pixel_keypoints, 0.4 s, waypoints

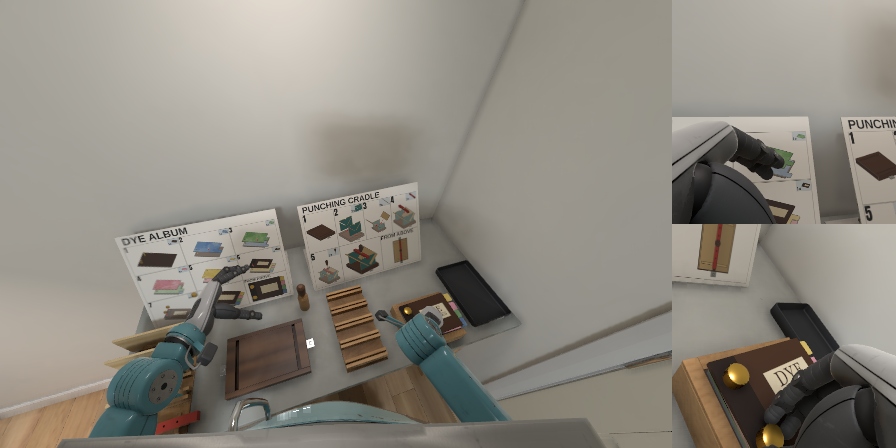R 226 292 611, 0 70 72, 76 -47 45, 17, tips 14 31 124, 24 63 126, 6 62 126. L -202 158 525, 58 7 81, 42 82 -38, 96, tips 15 12 123, 21 -106 124, 4 -106 125. Base. Camera 716, 0 -70 -72

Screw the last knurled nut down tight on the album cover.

R595631502581671489581645514t501494500i500504500m500506499 L358615500 B500500500
